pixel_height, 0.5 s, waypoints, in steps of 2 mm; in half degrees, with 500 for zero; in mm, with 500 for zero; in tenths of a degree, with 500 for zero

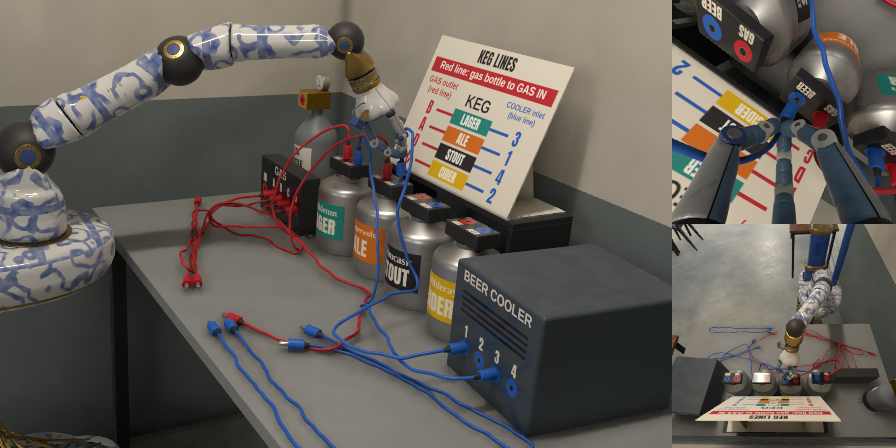R 154 443 1729, 49 87 9, -48 18 86, 0, tips 0 -12 147, 4 1 146, -6 4 146. Base. Camera 1478, 2 33 94, 100 -6 0

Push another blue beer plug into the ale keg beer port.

R397146521498500503500t500506497i493497496m507496497 B500500500
